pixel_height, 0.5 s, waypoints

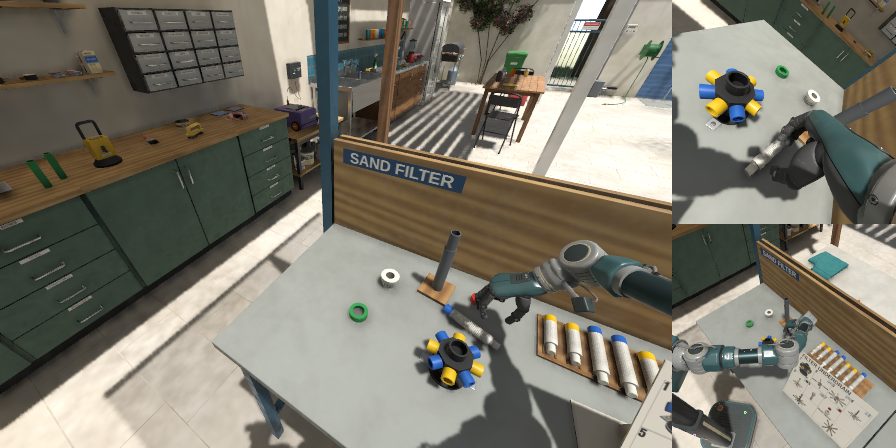R 395 580 381, 0 100 -10, -90 4 43, 38, tips 15 21 124, 24 73 126, 6 73 125, -10 41 66, -21 39 60. Base. Camera 684, 0 61 79, 100 0 0

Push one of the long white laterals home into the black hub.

R488315085508395504501t500500500i500499500m500500500r500500500l500500500 B500499500
